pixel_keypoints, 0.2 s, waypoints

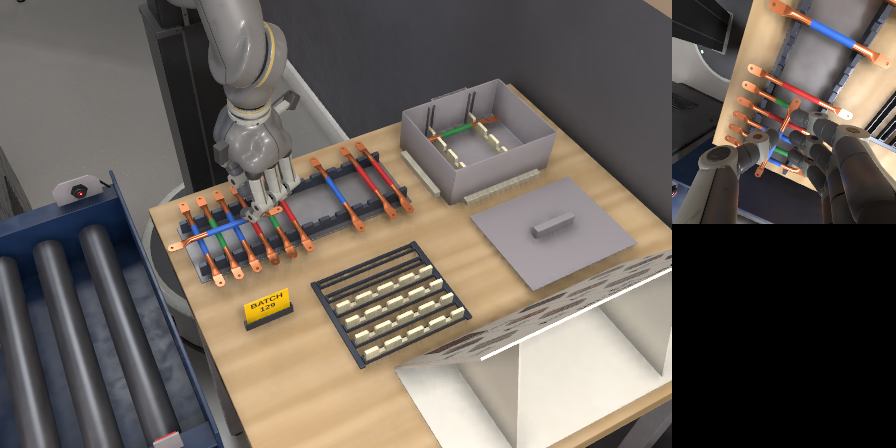R -133 -50 1081, -7 60 80, 75 56 -35, 12, tips 0 -19 175, 30 17 178, 0 17 178, -30 17 178. Base. Camera 1714, -1 -66 -75

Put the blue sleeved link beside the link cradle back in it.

R391393494391456499402480493t500500500i500499500m500499500r500500500 B501500500
